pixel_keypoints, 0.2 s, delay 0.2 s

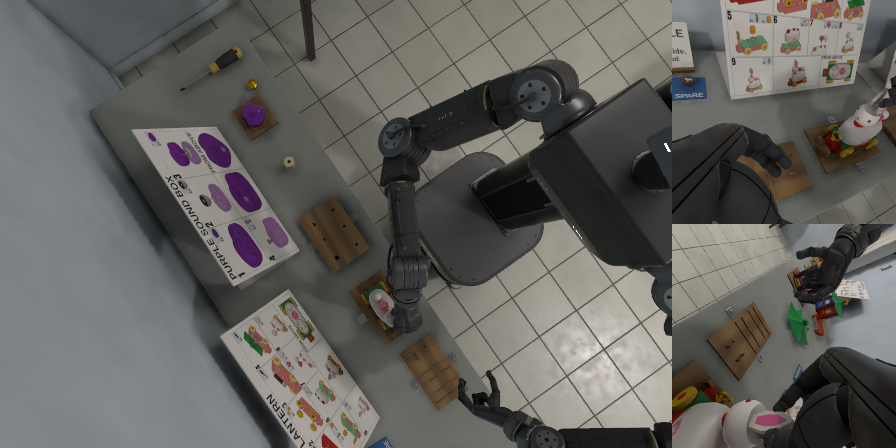R 148 224 1121, -34 27 90, 51 86 -7, 6, tips 10 25 104, 13 50 106, 5 38 53, -8 36 47, -19 35 42. L 329 366 1107, -9 -74 67, 82 -43 -37, 52, tips 12 -7 105, 20 -71 106, 5 -72 105, -8 -33 55, -18 -33 50. Base. Camera 2058, 1 -9 -100

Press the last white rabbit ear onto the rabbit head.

R586631500558629500565648500t500498500i500501500m500500500r500500500l501499501 L654809500651724501625736499t500500500i500500500m500499500r500499499l500500500 B500500500
